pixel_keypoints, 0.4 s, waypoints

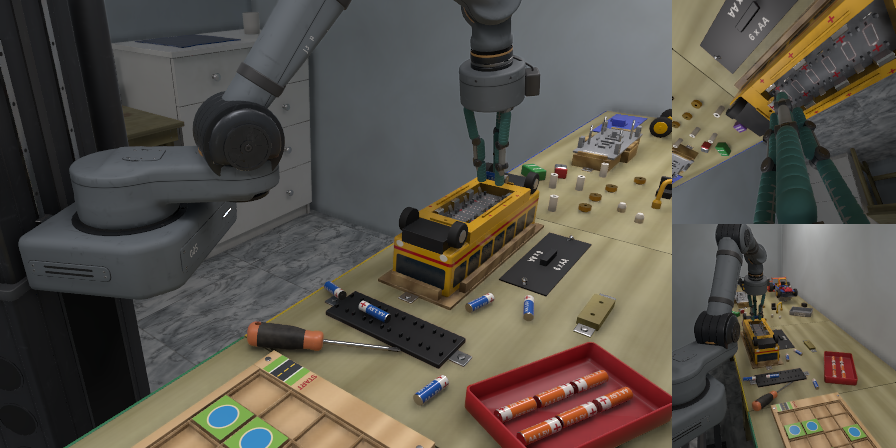R 276 -89 964, 17 81 56, -62 53 -58, 22. Base. Camera 461, 0 -91 -42

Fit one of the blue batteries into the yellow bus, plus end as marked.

R653335505657425498651433511
